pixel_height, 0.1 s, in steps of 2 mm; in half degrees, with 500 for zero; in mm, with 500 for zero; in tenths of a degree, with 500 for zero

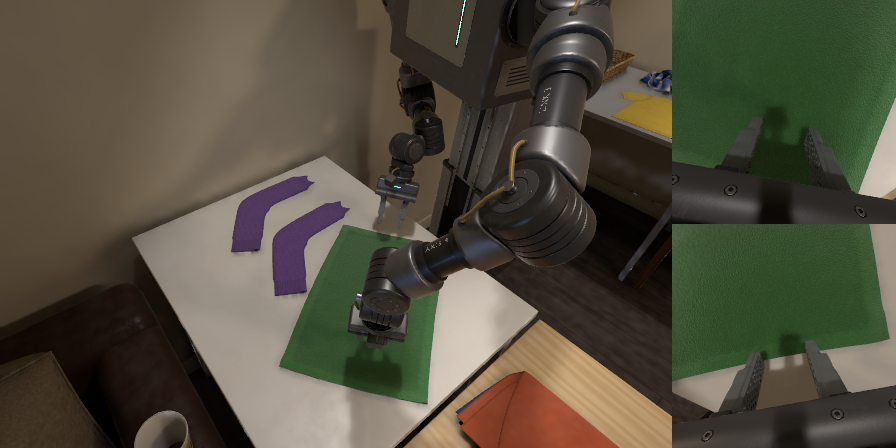R 154 768 845, -17 91 -38, -96 -6 28, 45. L 83 767 475, 0 96 28, 99 5 -16, 46. Base. Camera 1627, 0 68 74, 100 0 0

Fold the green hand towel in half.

R394222428499504495500 L361351429496512497500 B500500500
